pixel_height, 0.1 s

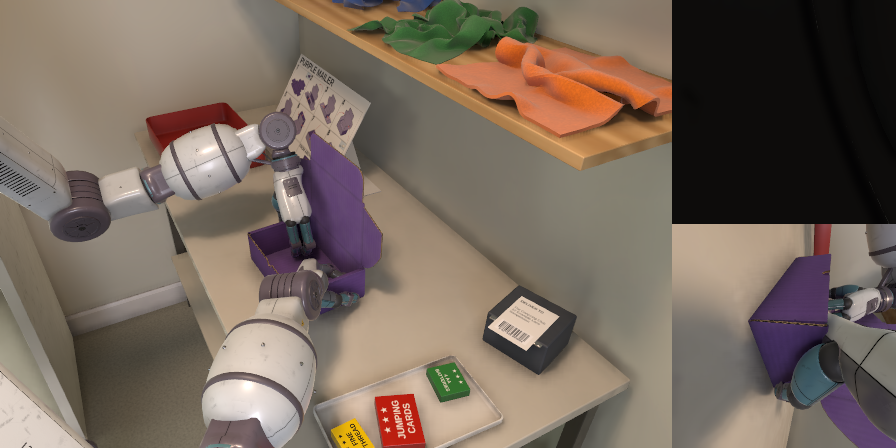R 13 755 829, 71 60 36, -46 1 89, 7, tips 19 40 153, 29 69 152, 6 66 155. L -109 750 1004, -3 99 16, -44 -16 88, 50, tips 21 -23 153, 30 -94 154, 6 -93 154. Base. Camera 779, -1 58 82, 100 1 0

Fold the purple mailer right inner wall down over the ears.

R347296010506498492501t500499500i500501500m500501500 L291240021502500501499t500501501i501502500m500500500 B500500500
